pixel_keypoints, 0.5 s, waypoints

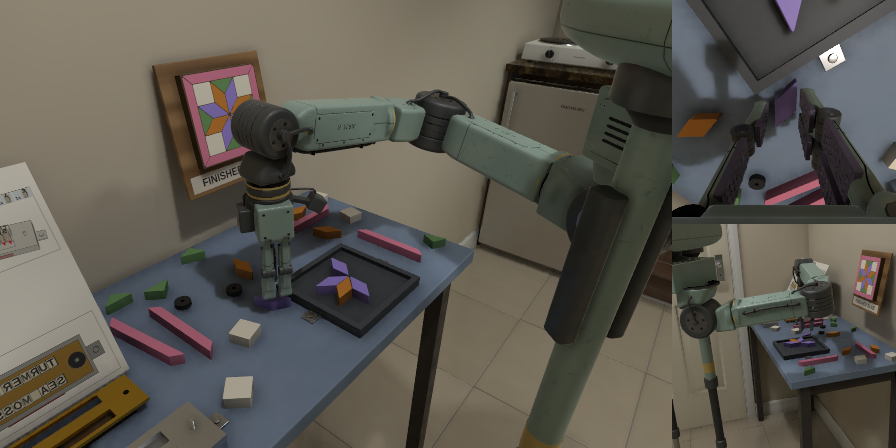R -99 88 737, -2 88 48, 34 46 -82, 30. Base. Camera 486, 2 -88 -48

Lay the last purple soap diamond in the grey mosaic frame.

R434501514435585513442611514 B500500500
